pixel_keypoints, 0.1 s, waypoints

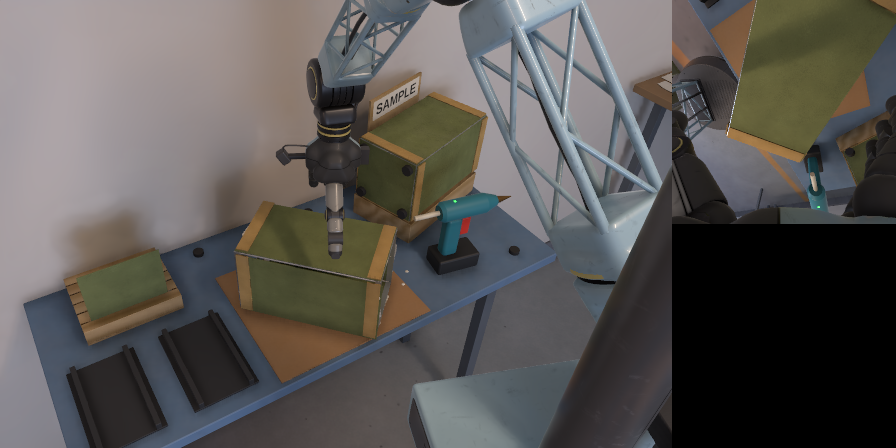R -9 -13 1175, -3 81 58, -6 -58 81, 152, tips 0 -120 156, 30 118 161, 0 119 160, -30 118 160. Base. Camera 986, 3 -76 -65

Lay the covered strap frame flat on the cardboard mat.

R486404499482523504488448498t500500499i500501499m500500499r500501500 B499500500
